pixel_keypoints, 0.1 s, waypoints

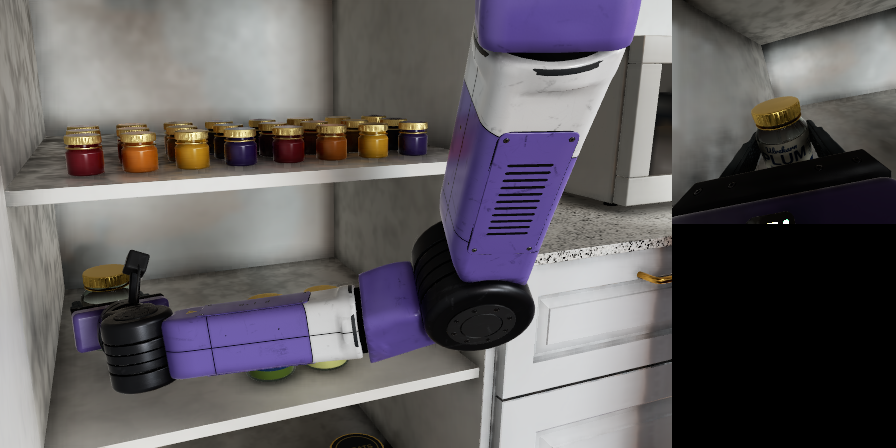R -323 116 856, -47 -5 88, 88 -13 46, 71. Camera 412, -1 -97 -25

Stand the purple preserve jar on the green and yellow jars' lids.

R286645499244627503303611497
